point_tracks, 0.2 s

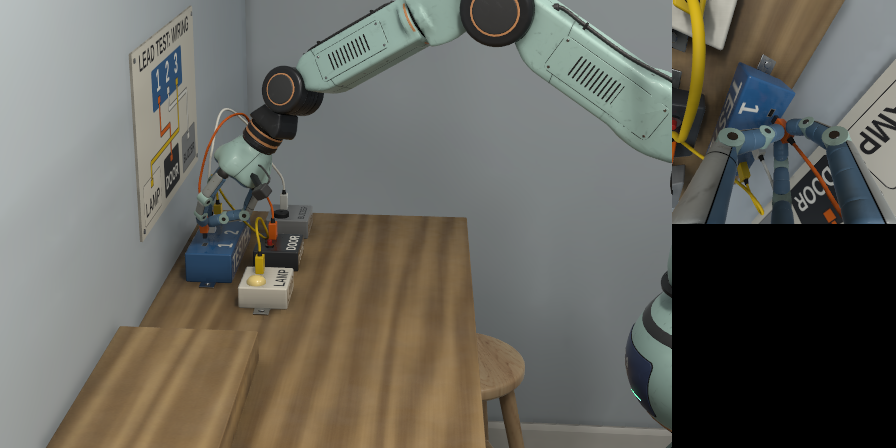R -205 -11 1793, -56 76 33, -83 -55 -12, 9, tips 0 -8 143, 13 4 145, -15 4 145. Base. Camera 1557, 0 -94 -34
0: (246.7, 157.5, 1.753)
1: (214.6, 221.2, 1.794)
2: (199.4, 211.3, 1.791)
3: (0.000, -0.008, 0.143)
4: (0.013, 0.004, 0.145)
5: (-0.015, 0.004, 0.145)
base: (0.000, 0.000, 0.000)

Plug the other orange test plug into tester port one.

0: (248.6, 159.6, 1.754)
1: (212.5, 220.9, 1.794)
2: (202.1, 213.8, 1.792)
3: (0.000, -0.007, 0.142)
4: (0.000, 0.002, 0.139)
5: (-0.002, 0.002, 0.139)
